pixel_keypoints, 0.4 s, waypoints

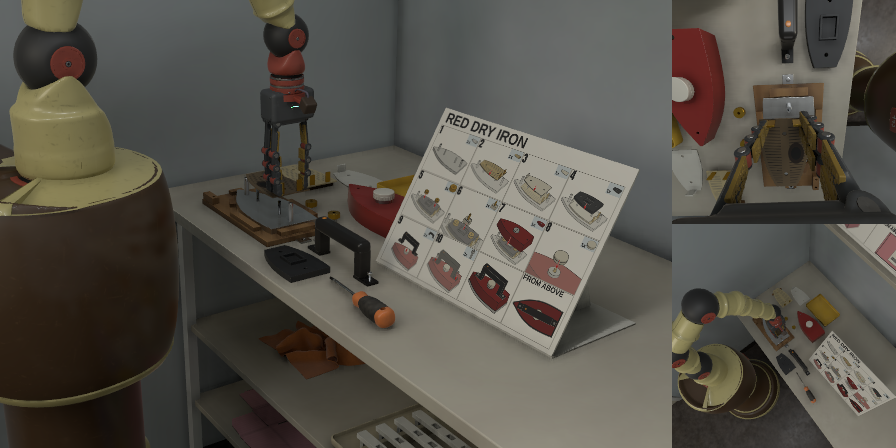R -91 -85 1841, 0 93 37, -83 20 -51, 50. Base. Camera 701, 1 -93 -37

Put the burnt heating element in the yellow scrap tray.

R521326519533411517506419520 B500500500
